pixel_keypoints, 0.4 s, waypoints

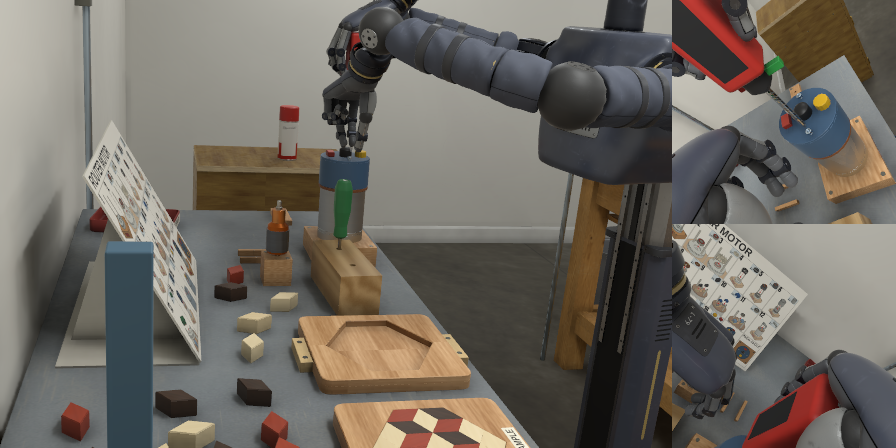R 40 -278 1451, -9 96 25, -97 -3 -23, 35, tips 15 21 124, 20 72 126, 4 72 125, -13 70 122, -28 87 110. L 31 -144 1391, -7 96 28, 40 28 -87, 30, tips 15 -25 124, 24 -69 125, 7 -69 125, -10 -40 66, -21 -39 59. Base. Camera 509, 7 -96 -28

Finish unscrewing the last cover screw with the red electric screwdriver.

R526175500530276499509274502t501539485i500476492m501485494r500496500l500500500 L521272500521380502511372498t500500500i499500500m500500500r500500500l500500500 B500500500
